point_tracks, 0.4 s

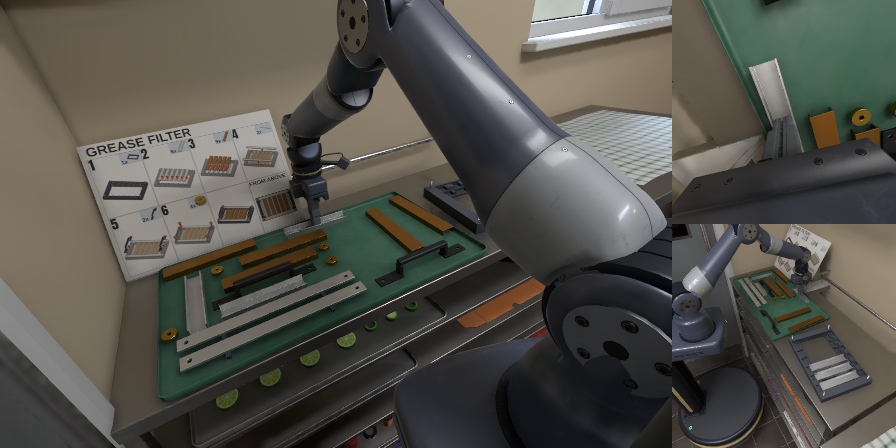R -51 -10 779, 10 85 52, 40 44 -80, 2. Base. Camera 417, -10 -85 -52
0: (307.3, 173.9, 0.716)
1: (312.9, 217.0, 0.787)
2: (316.1, 220.8, 0.770)
base: (0.000, 0.000, 0.000)

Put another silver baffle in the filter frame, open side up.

0: (307.7, 176.0, 0.718)
1: (312.8, 217.8, 0.793)
2: (317.1, 223.2, 0.769)
